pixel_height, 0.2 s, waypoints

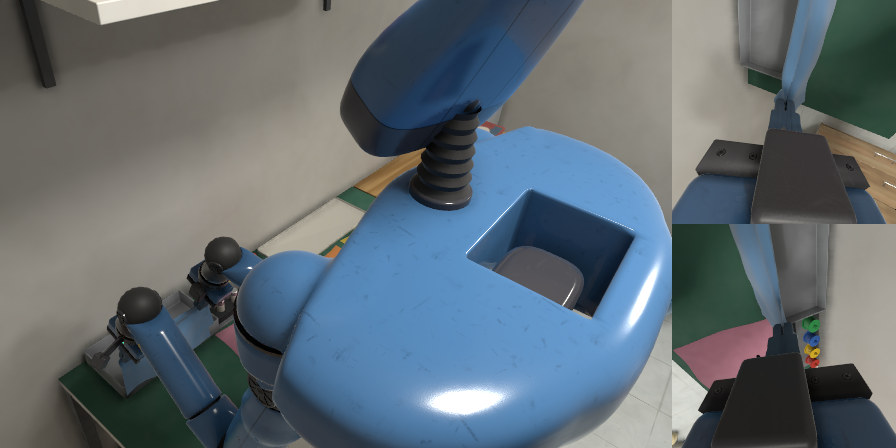R -256 925 890, -32 91 26, -72 -42 56, 3. L -379 925 731, -32 91 25, 72 41 -56, 2. Base. Camera 1113, 4 60 80, 100 -7 0

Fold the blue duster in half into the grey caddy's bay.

R198294189502500502503 L126344190502500503498 B500500500
